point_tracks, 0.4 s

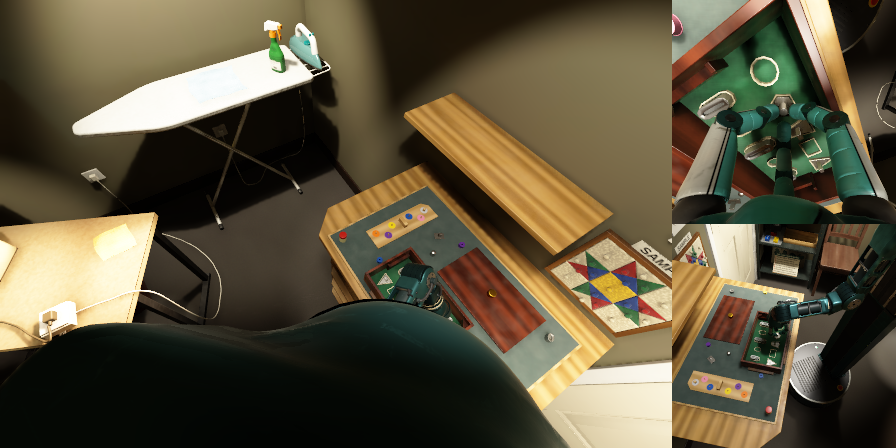R 243 284 833, -5 55 84, -87 -44 23, 15, tips 0 -16 152, 14 8 153, -14 8 152. Base. Camera 917, 0 -52 -86
0: (429.8, 306.1, 0.733)
1: (421.9, 321.2, 0.829)
2: (410.9, 315.1, 0.837)
3: (0.000, -0.016, 0.152)
4: (0.014, 0.008, 0.153)
5: (-0.014, 0.008, 0.152)
base: (0.000, 0.000, 0.000)

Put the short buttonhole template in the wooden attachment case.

0: (430.5, 306.1, 0.730)
1: (422.7, 321.4, 0.826)
2: (411.2, 315.0, 0.834)
3: (0.000, -0.017, 0.152)
4: (0.015, 0.008, 0.153)
5: (-0.015, 0.008, 0.152)
